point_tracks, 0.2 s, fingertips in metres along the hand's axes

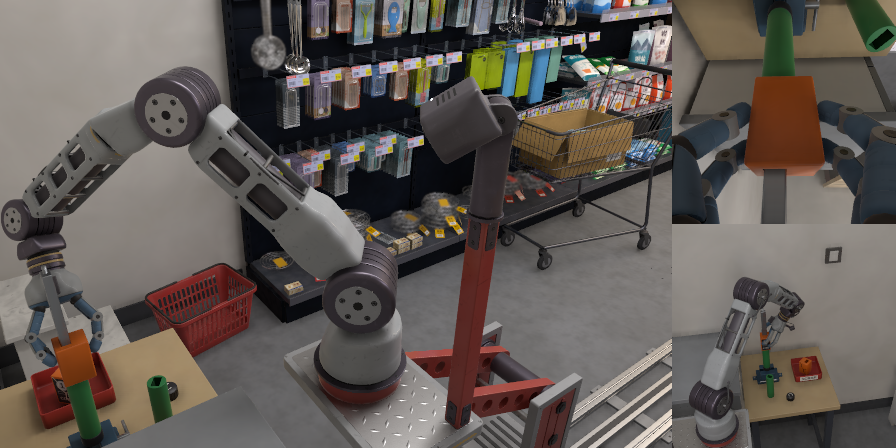R -473 229 982, 31 95 -6, 83 -24 50, 52, tips 19 -33 146, 18 35 146, -18 34 146, -18 -34 146. Camera 926, 0 -89 -46
0: (52.1, 286.8, 0.989)
1: (49.2, 358.1, 0.964)
2: (92.1, 343.6, 1.000)
3 thumb: (0.019, -0.033, 0.146)
4 index: (0.018, 0.035, 0.146)
5 middle: (-0.018, 0.034, 0.146)
6 ring: (-0.018, -0.034, 0.146)

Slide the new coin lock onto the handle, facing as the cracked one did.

0: (52.2, 287.1, 0.989)
1: (47.6, 359.0, 0.963)
2: (93.9, 343.5, 1.002)
3 thumb: (0.019, -0.038, 0.146)
4 index: (0.018, 0.039, 0.146)
5 middle: (-0.018, 0.038, 0.146)
6 ring: (-0.018, -0.038, 0.146)
